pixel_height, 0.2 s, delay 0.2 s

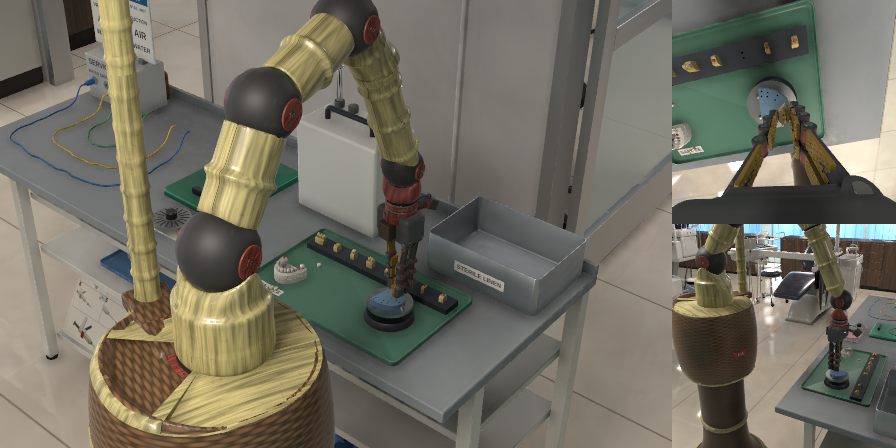R 129 1249 1713, 0 100 -1, 64 0 -77, 20. Base. Camera 1355, 0 54 84, 100 0 0

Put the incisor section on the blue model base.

R397285098500500500491 B500500500
